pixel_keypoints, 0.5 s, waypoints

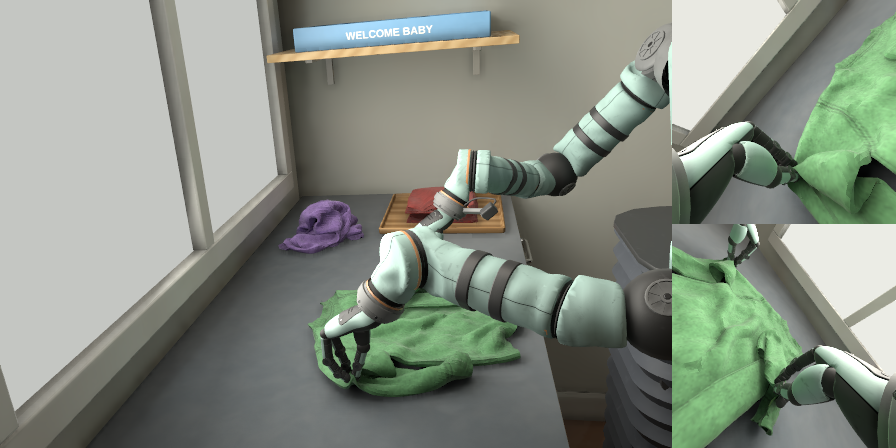R 166 88 1104, 8 94 32, -99 12 -11, 0, tips 14 44 102, 17 53 105, 4 32 102. L 19 208 848, 9 94 32, 98 -2 -21, 0, tips 12 -31 106, 17 -42 105, 5 -42 105. Base. Camera 1290, -9 -94 -32

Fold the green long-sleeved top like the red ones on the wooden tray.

R603485464611581463599581468t501513493i500488496m500500500 L505604500t504475489i499515493m500508496
